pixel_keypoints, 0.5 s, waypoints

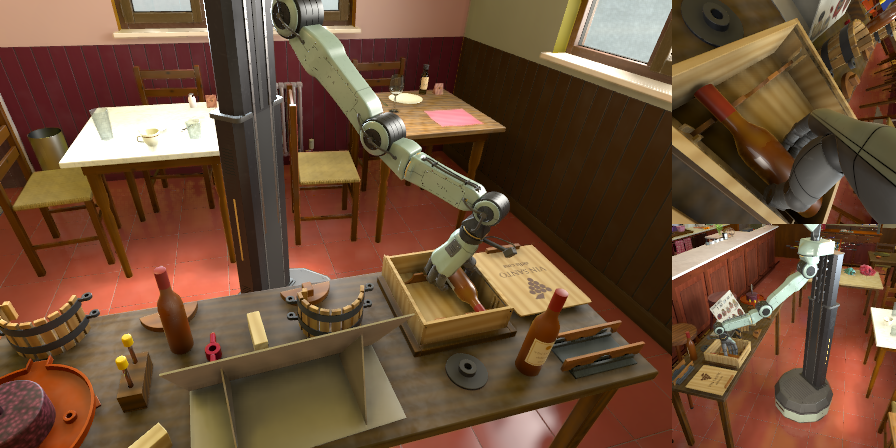R 337 155 1139, 29 53 80, -89 46 2, 57, tips 22 16 149, 27 92 150, 5 92 150, -16 91 145. Base. Camera 810, 2 -82 -57

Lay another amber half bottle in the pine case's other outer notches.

R609520465624550461603570455t498501500i500503500m500504500r500504500 B500500500
